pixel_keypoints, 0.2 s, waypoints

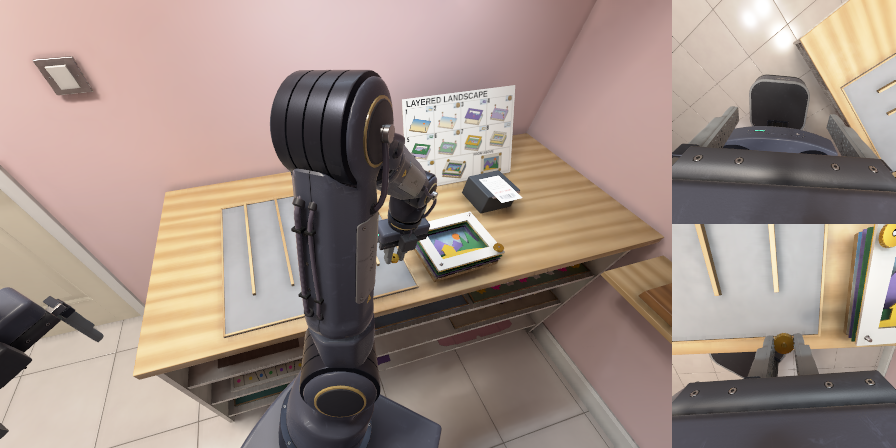R 141 79 711, -1 68 74, 96 -21 20, 23. L -362 191 367, 0 67 74, 43 -67 61, 110. Base. Head -64 48. Camera 692, 0 -67 -74

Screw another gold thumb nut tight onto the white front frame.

R575496504563548505569544501 L130671499260657500154811500 B500500500 E501500
